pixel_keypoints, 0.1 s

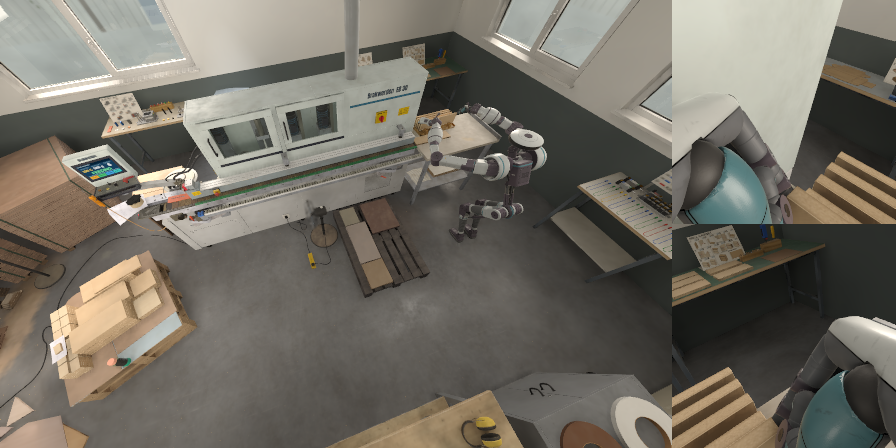R 1441 -1315 2661, -54 14 83, 51 -72 46, 0, tips 29 54 100, 25 63 155, 8 55 93. L 1004 -1178 2601, 18 -20 96, 95 31 -11, 0, tips 30 -55 100, 24 -68 156, 9 -55 93. Base. Camera 2645, -4 -54 -84

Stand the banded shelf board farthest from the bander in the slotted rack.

R628326500617335499618334500i507462479m500500501 L588344505588348504586347505t500500500i509542478 B500500500
